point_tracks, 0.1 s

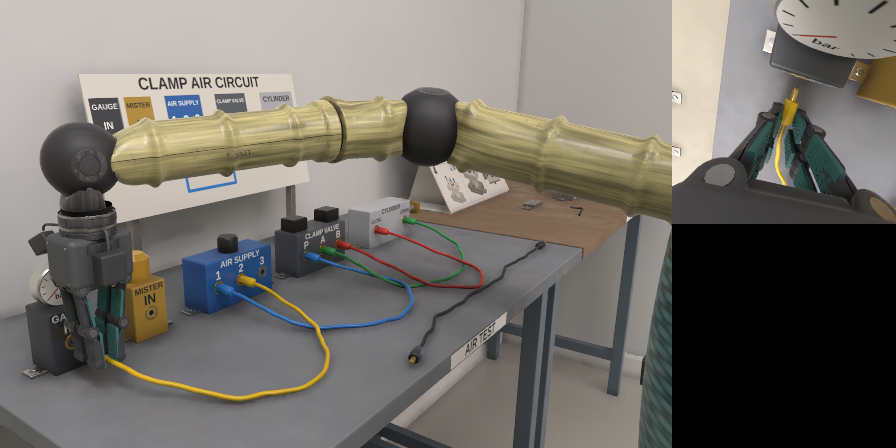R -292 151 735, -2 97 26, 61 -19 77, 14. Camera 377, 0 -97 -25
0: (89.9, 252.5, 0.705)
1: (85.3, 350.3, 0.722)
2: (110.8, 340.5, 0.749)

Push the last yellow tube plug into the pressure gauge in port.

0: (83.7, 250.6, 0.711)
1: (86.0, 345.9, 0.733)
2: (100.7, 340.3, 0.749)
